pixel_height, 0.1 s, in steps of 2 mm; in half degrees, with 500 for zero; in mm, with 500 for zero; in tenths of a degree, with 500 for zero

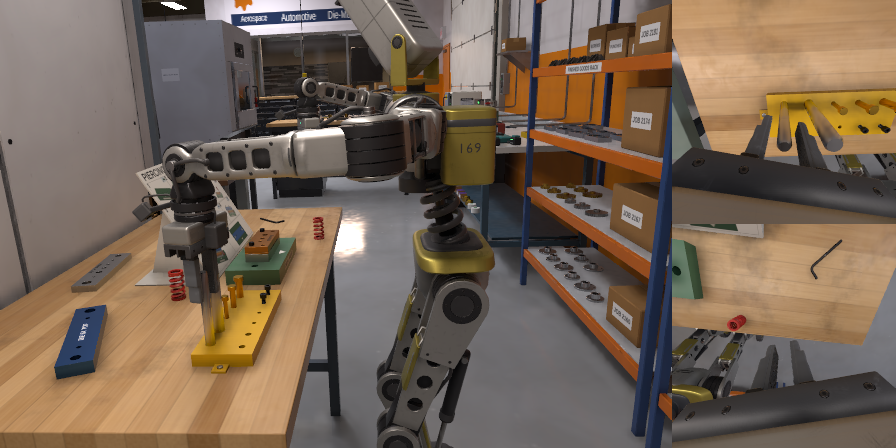R -88 200 1590, 0 100 0, -27 0 96, 18. L -227 306 778, 0 100 0, 33 0 94, 34. Base. Camera 1283, -1 25 97, 100 4 0

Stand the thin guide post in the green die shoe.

R309156542 L203290489500500500466 B500500500
